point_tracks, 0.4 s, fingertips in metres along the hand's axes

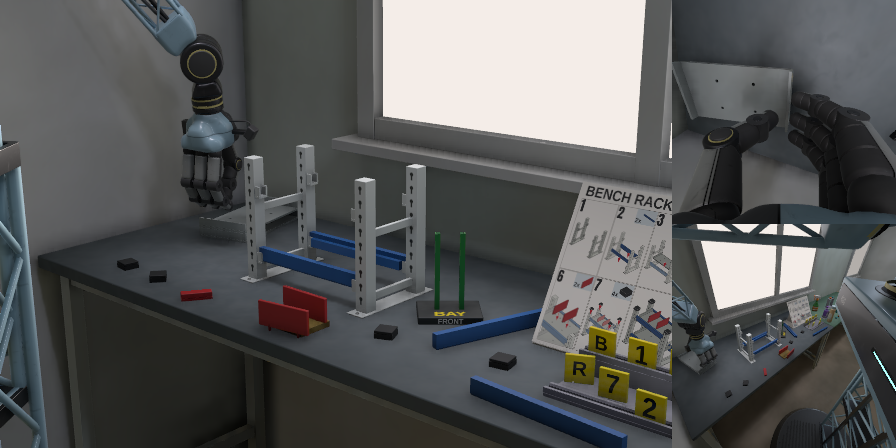R -231 -58 2094, 8 92 39, -48 38 -79, 14, tips 0 -20 176, 30 18 178, 0 18 178, -30 18 178. Camera 604, -1 -96 -27
0: (211.2, 136.7, 2.047)
1: (223.8, 190.9, 2.108)
2: (214.0, 197.1, 2.081)
3 thumb: (0.000, -0.020, 0.176)
4 index: (0.030, 0.018, 0.178)
5 middle: (0.000, 0.018, 0.178)
6 ring: (-0.030, 0.018, 0.178)

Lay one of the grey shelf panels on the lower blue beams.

0: (211.7, 150.8, 2.056)
1: (224.1, 204.7, 2.115)
2: (214.5, 210.8, 2.089)
3 thumb: (0.000, -0.020, 0.175)
4 index: (0.030, 0.019, 0.178)
